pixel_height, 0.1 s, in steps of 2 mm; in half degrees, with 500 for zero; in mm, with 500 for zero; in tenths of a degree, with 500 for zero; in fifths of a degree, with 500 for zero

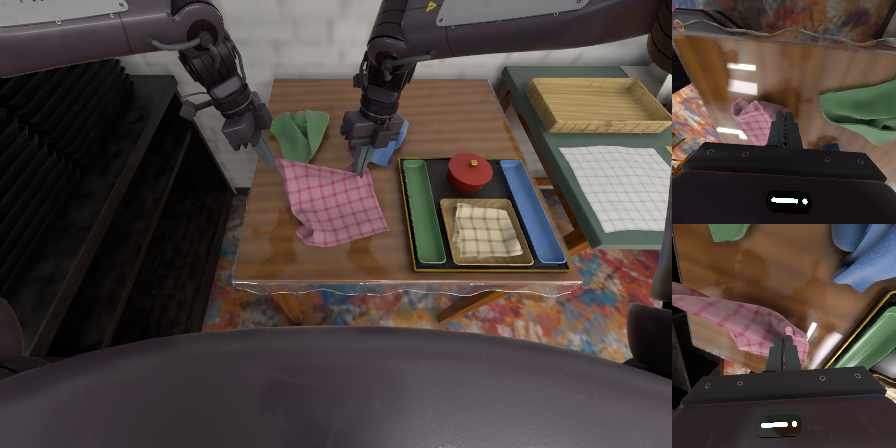R 53 446 402, -18 97 -17, 89 23 40, 2. L -144 430 409, 26 96 -9, 2 9 100, 2. Base. Head 0 60. Camera 1248, 0 87 50, 100 0 0

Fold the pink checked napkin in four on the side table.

R357159401500500499501 L267149410500499501502 B500500500
